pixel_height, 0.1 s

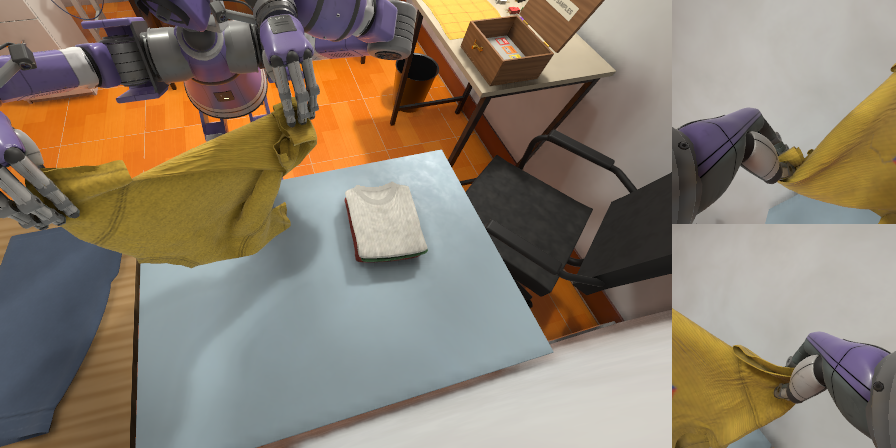R -327 345 202, 32 87 -39, 56 -50 -66, 0, tips 14 37 125, 22 50 126, 4 48 126, -12 47 122. L -53 347 378, 19 82 -54, -27 57 78, 4, tips 15 -33 125, 21 -51 126, 3 -52 126, -12 -47 122. Base. Camera 758, 3 88 48, 100 -4 0

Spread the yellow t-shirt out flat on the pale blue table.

R061210412500500500500t502515495i499492497m500495498r500500500 L293116410500500500496t501485496i499509496m501504498r500500500 B500500500
